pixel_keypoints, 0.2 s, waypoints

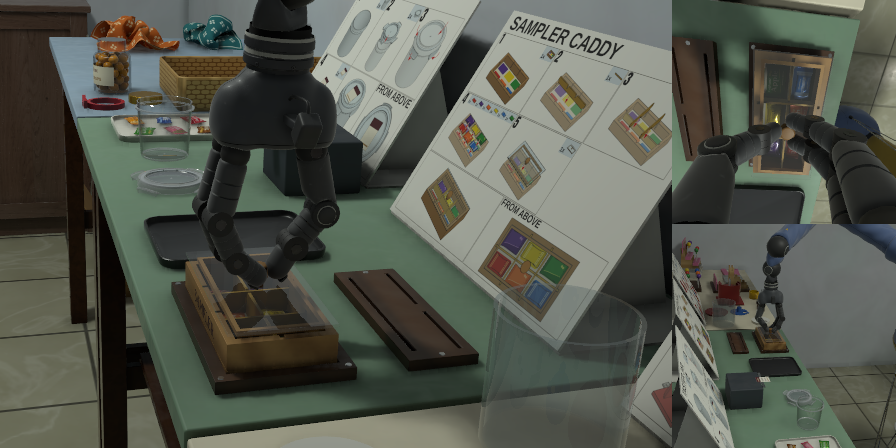R -66 32 871, -10 94 34, -93 3 -36, 5, tips 0 -14 176, 15 11 177, -15 15 178. Camera 390, 6 -94 -32

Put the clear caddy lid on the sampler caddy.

R437369501437558500416559502t500513494i500492497m500486494
